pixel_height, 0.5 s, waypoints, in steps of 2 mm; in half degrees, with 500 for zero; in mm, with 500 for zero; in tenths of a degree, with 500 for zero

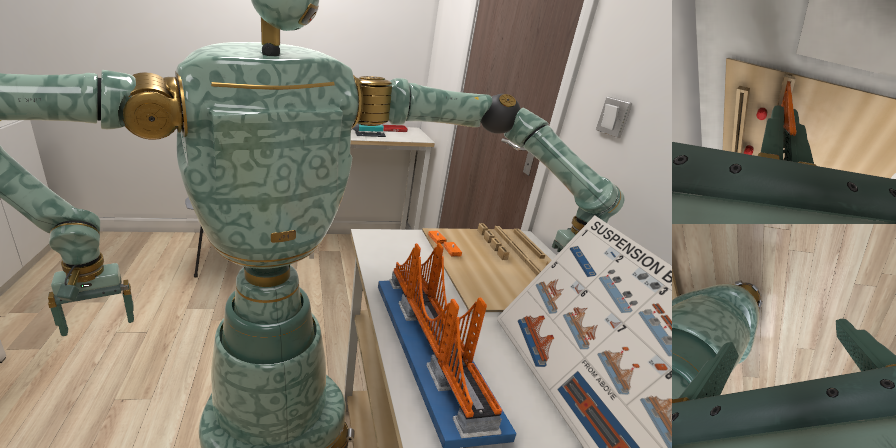R -462 586 685, 0 100 0, -92 0 -40, 110. L 585 524 835, 0 100 0, -100 0 -8, 4. Base. Camera 1376, 2 44 90, 100 -5 0

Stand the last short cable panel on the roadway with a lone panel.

R097321395 L571273432500500500502 B500500500
